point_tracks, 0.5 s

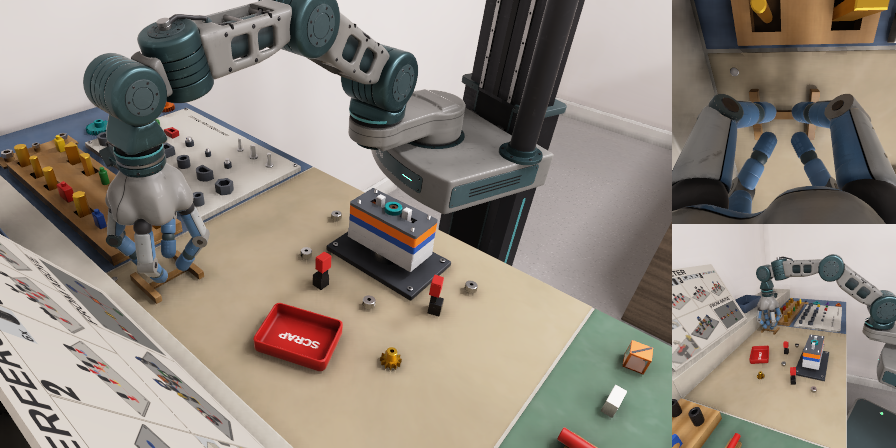R -252 53 752, -3 80 60, 100 1 4, 32, tips 0 -26 157, 25 0 157, 0 25 157, -25 0 157. Base. Camera 537, 3 -80 -60
0: (147.4, 190.3, 0.680)
1: (144.7, 258.9, 0.751)
2: (180.7, 259.1, 0.753)
3: (0.000, -0.026, 0.157)
4: (0.025, 0.000, 0.157)
5: (0.000, 0.025, 0.157)
6: (-0.025, 0.000, 0.157)
base: (0.000, 0.000, 0.000)

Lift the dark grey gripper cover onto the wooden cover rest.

0: (156.3, 202.5, 0.692)
1: (152.7, 269.0, 0.763)
2: (188.2, 269.1, 0.765)
4: (0.026, 0.000, 0.157)
